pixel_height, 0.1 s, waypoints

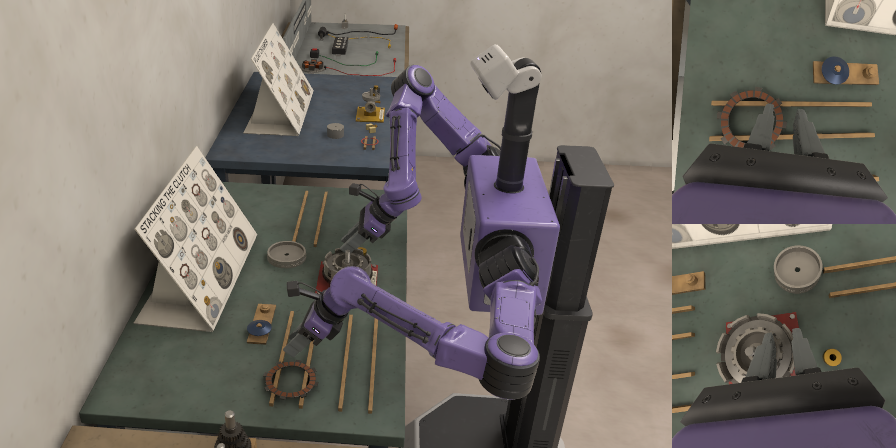R 37 980 1515, -61 78 11, 9 -7 99, 25. L -80 998 1155, -56 82 14, 25 0 97, 30. Base. Camera 1065, 0 52 85, 100 -1 0

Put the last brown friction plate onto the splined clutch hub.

R336228119499500500497 L294353039500501500500 B501500500
